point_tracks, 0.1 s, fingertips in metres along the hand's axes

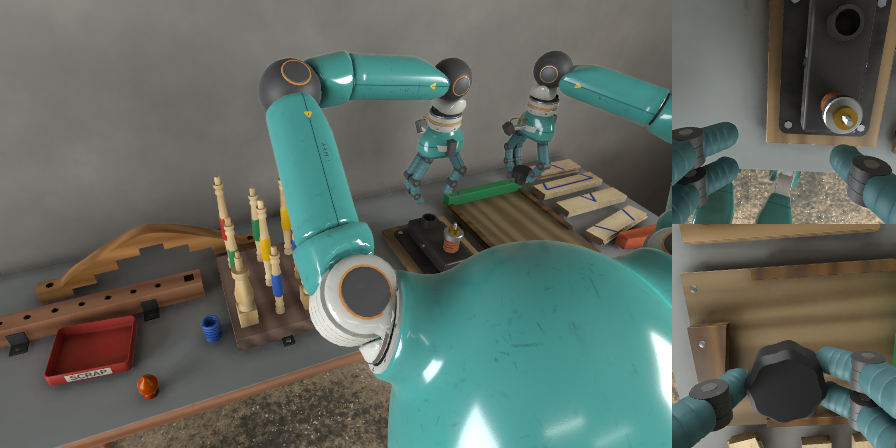R 435 -123 1046, -1 80 60, -34 -57 75, 37, tips 0 -28 145, 12 27 146, -12 27 146. L 200 -67 930, 0 79 61, 94 -21 28, 54, tips 0 36 146, 12 -35 147, -12 -35 147. Base. Camera 742, 0 -79 -61
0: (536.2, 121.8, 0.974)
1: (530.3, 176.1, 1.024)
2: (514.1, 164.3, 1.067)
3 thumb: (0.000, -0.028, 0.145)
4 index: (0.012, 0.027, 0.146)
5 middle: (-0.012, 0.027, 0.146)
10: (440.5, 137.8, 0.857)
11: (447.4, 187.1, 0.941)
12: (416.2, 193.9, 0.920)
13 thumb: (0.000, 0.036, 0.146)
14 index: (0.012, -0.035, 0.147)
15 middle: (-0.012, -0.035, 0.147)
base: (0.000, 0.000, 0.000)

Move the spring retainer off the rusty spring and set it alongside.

0: (542.2, 119.1, 0.982)
1: (533.6, 171.6, 1.038)
2: (522.9, 162.6, 1.071)
3 thumb: (0.000, -0.002, 0.135)
4 index: (0.012, 0.006, 0.140)
5 middle: (-0.012, 0.005, 0.139)
10: (456.6, 147.6, 0.879)
11: (462.4, 194.7, 0.963)
12: (431.8, 201.8, 0.942)
13 thumb: (0.000, 0.037, 0.146)
